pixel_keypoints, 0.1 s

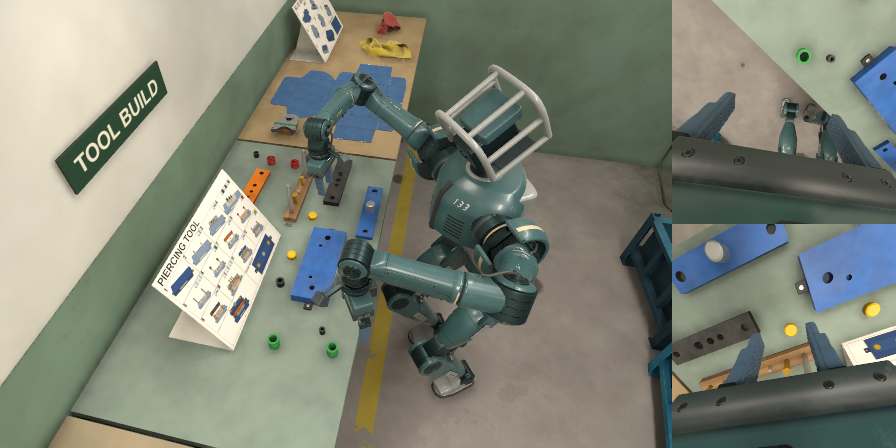R -34 -121 1405, 10 70 71, -38 69 -62, 51. L 42 207 1022, 2 67 74, -30 -70 65, 110. Base. Camera 1122, -2 -67 -74

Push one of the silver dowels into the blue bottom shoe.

R477392525486434513477445528 L518589500
